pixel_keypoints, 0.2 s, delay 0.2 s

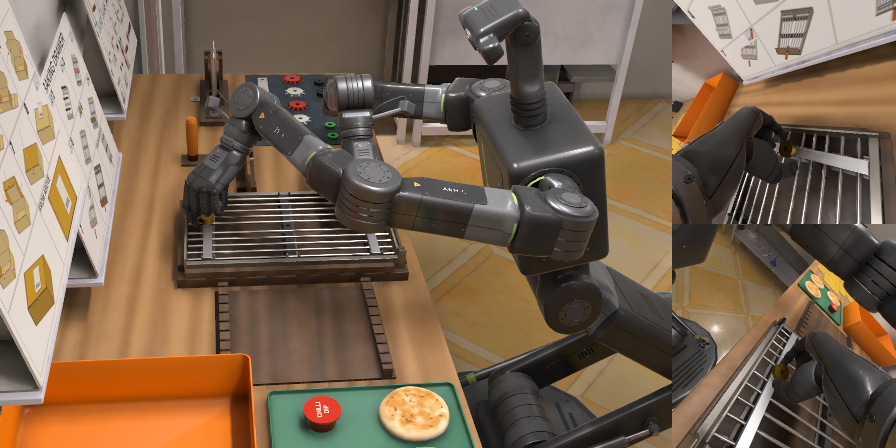R 60 -24 1738, -5 84 54, 21 54 -82, 11, tips 15 30 124, 15 66 125, 7 45 63, -10 43 56, -22 42 51. L -237 -16 1699, -5 84 54, 71 -35 61, 23, tips 15 -20 124, 15 -73 125, 6 -44 74, -10 -41 66, -21 -39 60. Base. Camera 1803, 5 -84 -54

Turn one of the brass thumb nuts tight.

R535397500529476498532484503t501508498i502491498m500499501r500500500l501499501 L369402500379481499363492501t500500500i500500500m500500499r500500500l500500500 B500500500
